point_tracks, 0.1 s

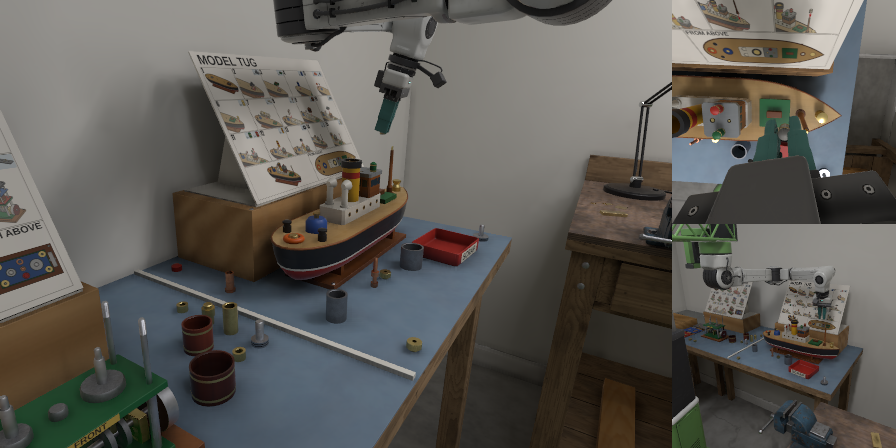R 108 -223 1015, -27 88 39, 31 -30 90, 13. Base. Camera 376, 3 -95 -32
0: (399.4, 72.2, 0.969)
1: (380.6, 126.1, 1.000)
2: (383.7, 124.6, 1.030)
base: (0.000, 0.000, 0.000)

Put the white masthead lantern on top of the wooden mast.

0: (400.9, 75.7, 0.976)
1: (382.4, 128.9, 1.010)
2: (385.1, 127.6, 1.035)
